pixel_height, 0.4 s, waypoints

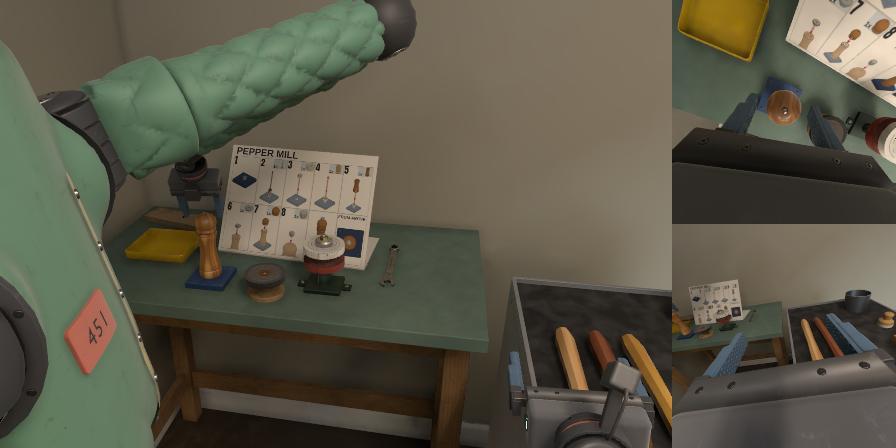R 273 432 520, 22 7 97, 97 -8 -21, 110. L -322 532 1213, 0 93 37, 100 0 -2, 70. Base. Camera 721, 0 42 91, 100 1 0

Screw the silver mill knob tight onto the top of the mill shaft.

R567366289500500500500 L180196227503489500493 B500500500
